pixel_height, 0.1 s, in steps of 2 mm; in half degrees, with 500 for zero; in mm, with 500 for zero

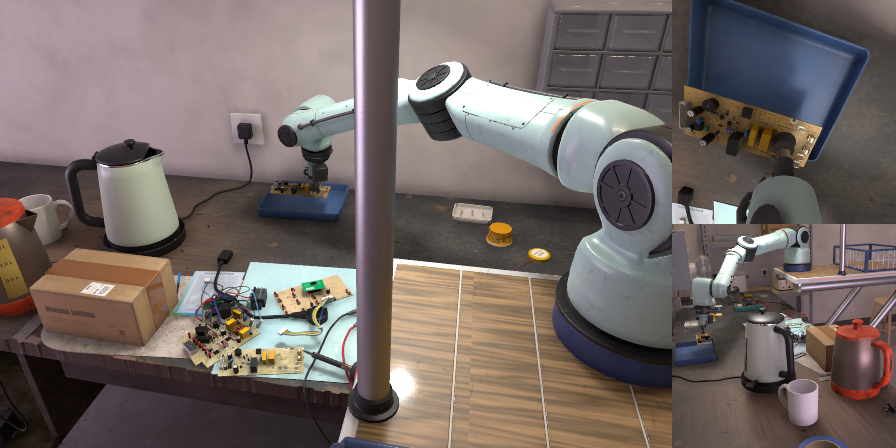R -67 600 1180, -7 99 14, 94 2 34, 0. Camera 1408, -1 51 86, 100 3 0

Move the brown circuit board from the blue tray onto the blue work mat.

R314189406500500500500
